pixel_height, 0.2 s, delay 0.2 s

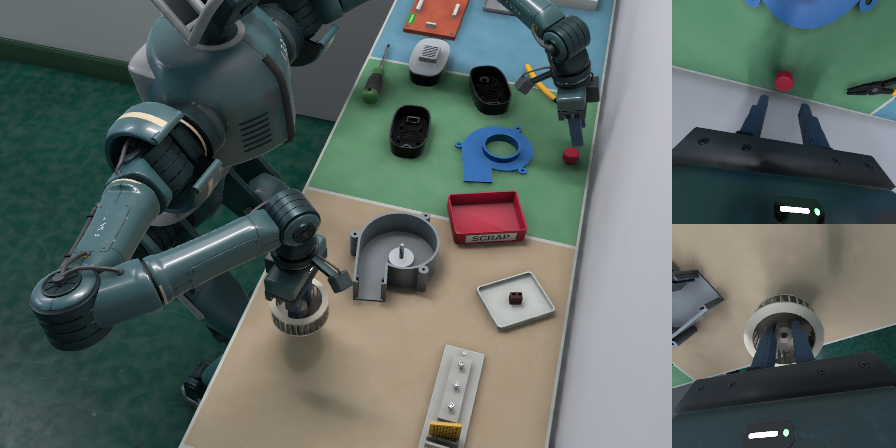R -76 977 680, -1 100 0, -43 0 -90, 22. L 440 984 1078, 29 95 -8, 27 0 96, 43. Base. Camera 1062, -2 76 65, 100 2 0

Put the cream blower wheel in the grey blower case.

R344268097500500500497 L577130078
